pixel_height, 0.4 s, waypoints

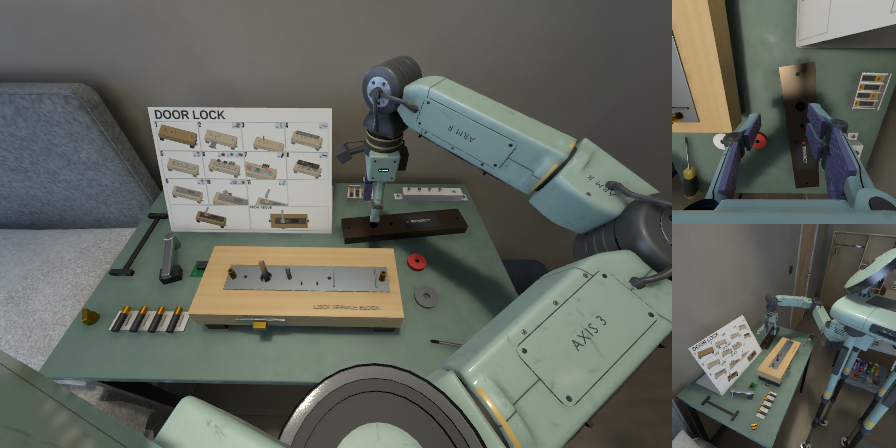R 84 406 424, 0 100 -1, 2 1 100, 57. Base. Head 22 48. Camera 539, 0 74 67, 100 0 0

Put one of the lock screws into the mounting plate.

R410172122501500499472 B500500500 E499500
